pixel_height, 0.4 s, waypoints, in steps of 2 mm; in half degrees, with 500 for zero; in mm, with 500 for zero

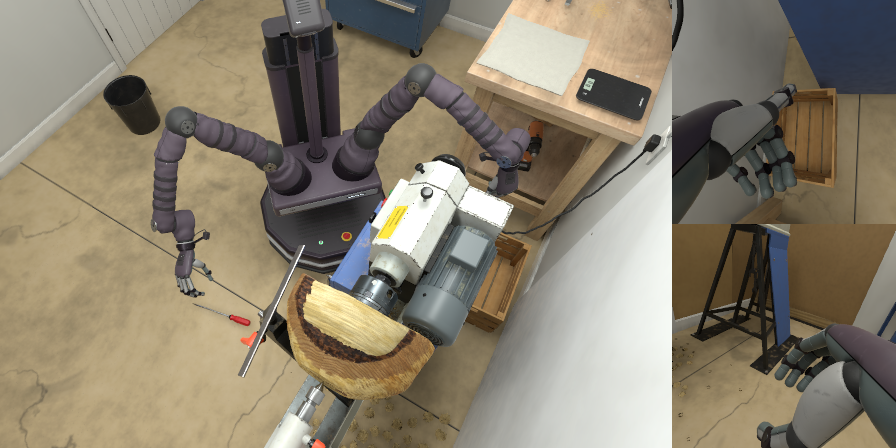R -522 1493 566, 37 87 -34, -33 -21 -92, 50, tips 15 9 140, 22 74 141, 4 74 140, -12 75 136, -28 78 121. L 524 1372 892, -5 90 44, -15 -44 88, 0, tips 71 -109 89, 19 -32 123, 5 -34 124, -10 -33 119, -27 -42 114. Camera 2053, -3 88 48, 100 3 0

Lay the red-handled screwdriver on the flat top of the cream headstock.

R216296196500500500501t500500500i499501499m500501500l500500500 L490185340t500500501i500500499m500500500r500500500l500500500
